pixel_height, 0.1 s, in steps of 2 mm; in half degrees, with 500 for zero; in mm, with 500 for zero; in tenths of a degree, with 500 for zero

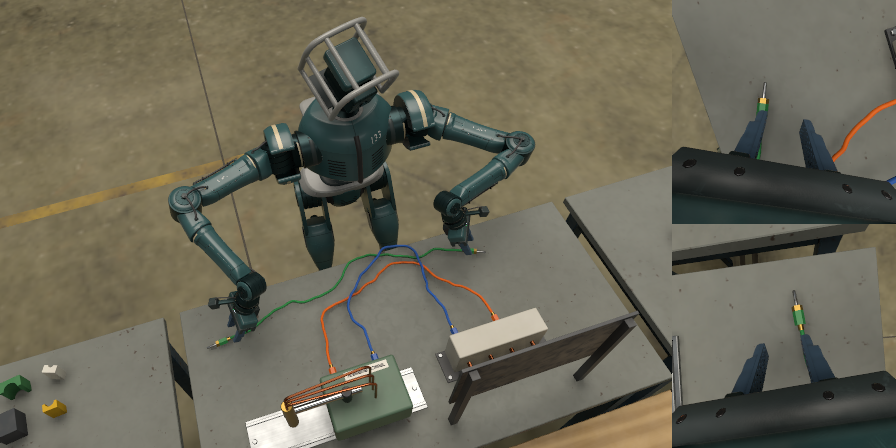R -362 1417 617, -38 90 -19, -43 1 90, 42. L 340 1418 888, 41 91 -10, -23 0 -97, 42. Base. Camera 2363, -4 82 57, 100 5 0

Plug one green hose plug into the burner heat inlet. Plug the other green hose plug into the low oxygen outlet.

R221329467500515500500 L468238466501489501500 B500500500
